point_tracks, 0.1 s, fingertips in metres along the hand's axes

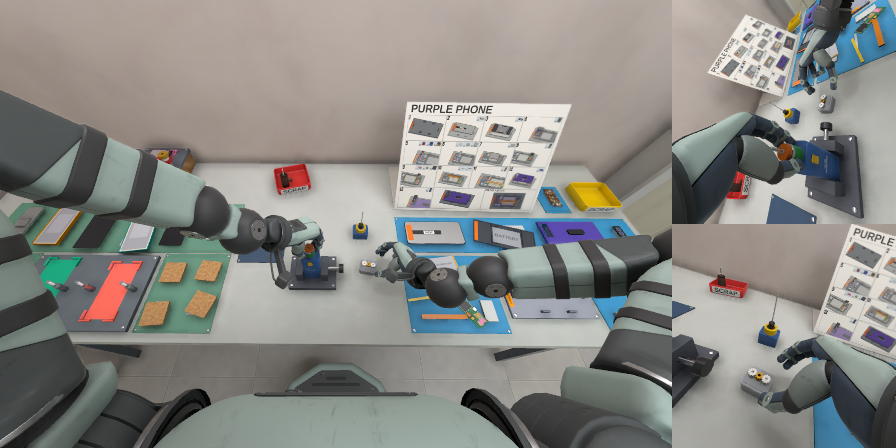R 110 97 631, -55 38 75, 20 -80 56, 46, tips 13 10 105, 20 69 106, 5 68 105, -8 34 55. L -58 59 559, 3 55 83, -72 59 -37, 17, tips 12 -23 104, 20 -52 105, 5 -54 105, -8 -36 47. Base. Head 0 55. Camera 621, 0 -57 -82
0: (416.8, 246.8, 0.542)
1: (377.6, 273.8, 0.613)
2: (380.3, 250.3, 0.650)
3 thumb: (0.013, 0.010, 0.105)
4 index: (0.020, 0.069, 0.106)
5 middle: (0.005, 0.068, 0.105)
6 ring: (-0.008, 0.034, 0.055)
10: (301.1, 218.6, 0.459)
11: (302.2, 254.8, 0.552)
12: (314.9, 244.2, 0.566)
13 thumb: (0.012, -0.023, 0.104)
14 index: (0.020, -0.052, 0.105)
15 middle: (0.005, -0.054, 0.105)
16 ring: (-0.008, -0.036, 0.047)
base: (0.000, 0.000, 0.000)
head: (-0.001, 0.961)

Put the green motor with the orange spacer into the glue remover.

0: (416.6, 246.6, 0.542)
1: (377.5, 273.7, 0.613)
2: (380.3, 250.2, 0.650)
3 thumb: (0.013, 0.010, 0.104)
5 middle: (0.005, 0.069, 0.105)
6 ring: (-0.008, 0.034, 0.056)
10: (301.0, 219.4, 0.462)
11: (301.8, 255.5, 0.555)
12: (314.7, 244.7, 0.569)
14 index: (0.020, -0.053, 0.105)
head: (0.001, 0.960)
